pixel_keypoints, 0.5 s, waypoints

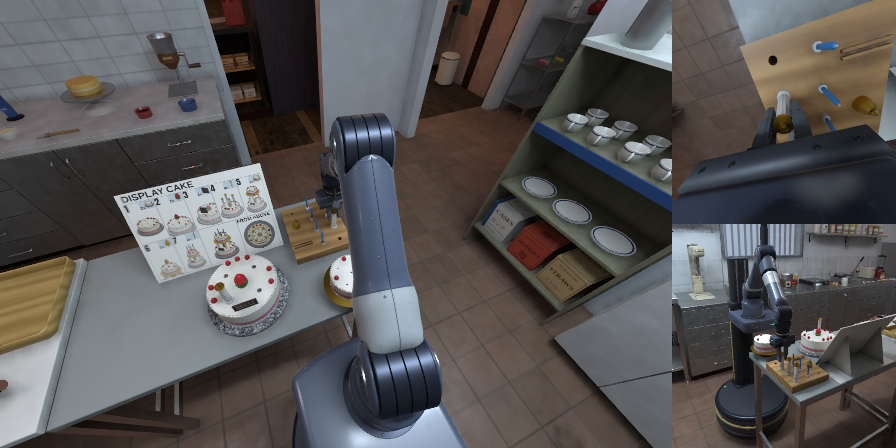R -8 -30 925, 0 65 76, -92 29 -25, 22. Base. Camera 779, 0 -65 -76

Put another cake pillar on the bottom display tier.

R496429441498469444493471450 B500500500
